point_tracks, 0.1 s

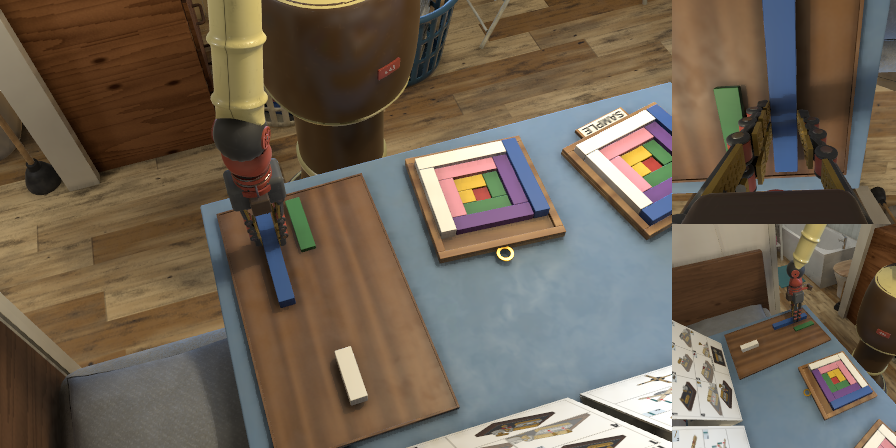R -125 18 1194, 6 55 84, -96 27 -11, 29. Camera 1046, -6 -55 -84
0: (256.9, 194.6, 1.094)
1: (280.0, 229.0, 1.197)
2: (254.4, 236.1, 1.191)

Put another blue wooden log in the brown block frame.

0: (255.9, 191.5, 1.085)
1: (277.1, 227.0, 1.188)
2: (255.6, 232.9, 1.183)
